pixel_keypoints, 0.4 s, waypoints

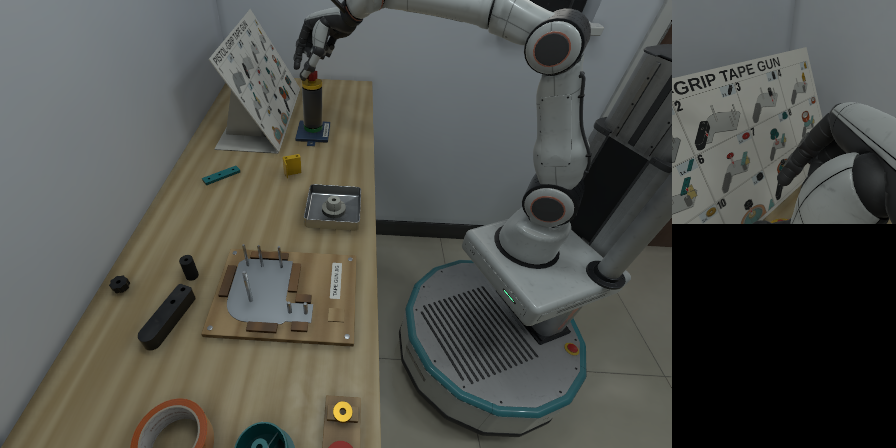R -96 -444 1072, -46 74 49, -41 -67 62, 31, tips 29 27 178, 22 97 178, 9 62 105, -14 57 94, -31 55 85. Base. Camera 1481, 2 -71 -70

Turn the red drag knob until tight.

R484188493468257496462248491t492508498i500504500m500499500r500500500l500500500 B500500499
